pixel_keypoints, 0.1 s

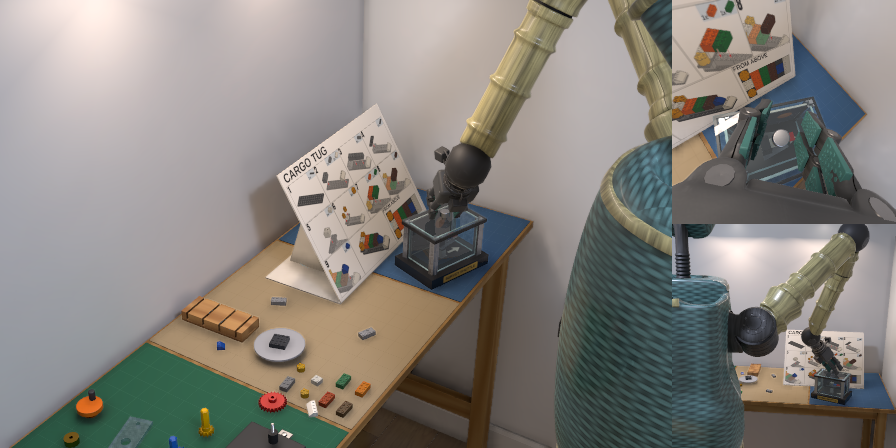R 234 -41 1942, -8 32 94, 99 -7 11, 42. Base. Camera 1116, 0 -86 -52

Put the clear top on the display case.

R619437498591468498622465498 B500500500
